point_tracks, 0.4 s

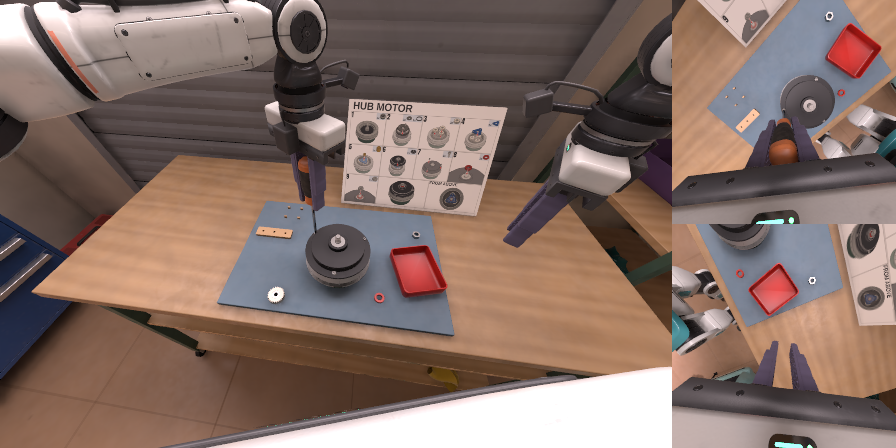R 311 15 385, 0 66 75, 61 -59 52, 22. L -49 -51 447, 0 65 76, 73 52 -45, 29. Base. Head -8 49. Camera 510, 0 -66 -75
0: (571.3, 174.4, 0.295)
1: (513.3, 239.5, 0.374)
2: (518.0, 224.6, 0.396)
10: (304.7, 141.4, 0.356)
11: (319.1, 203.3, 0.436)
12: (302.6, 191.9, 0.457)
base: (0.000, 0.000, 0.000)
head: (-0.143, 0.855)

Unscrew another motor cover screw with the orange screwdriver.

0: (571.1, 174.3, 0.295)
1: (513.2, 239.5, 0.374)
2: (518.0, 224.5, 0.396)
10: (304.9, 142.4, 0.356)
11: (316.1, 197.2, 0.448)
12: (306.2, 198.5, 0.446)
